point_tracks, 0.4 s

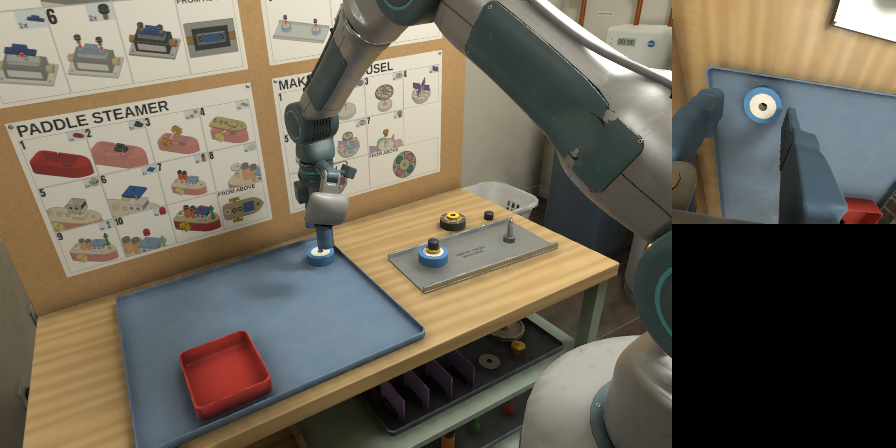R -22 36 955, 9 88 46, 32 41 -85, 70. Camera 528, -8 -89 -46
0: (317.9, 185.8, 0.900)
1: (317.6, 231.2, 0.993)
2: (330.9, 251.1, 0.917)

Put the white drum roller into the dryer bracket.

0: (316.2, 191.2, 0.903)
1: (315.6, 236.0, 0.996)
2: (329.5, 256.1, 0.920)
